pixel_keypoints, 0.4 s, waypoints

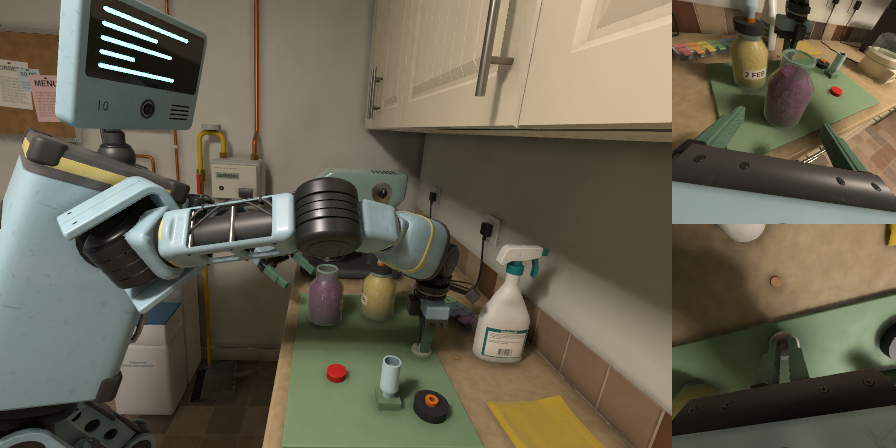R 195 267 753, -6 96 26, 3 27 -96, 13. L -102 137 900, 75 57 -33, -52 20 -83, 104. Base. Camera 478, 6 -96 -27

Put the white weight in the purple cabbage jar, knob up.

R591594496583663488585671504 L435541491452594495478572488 B500500500
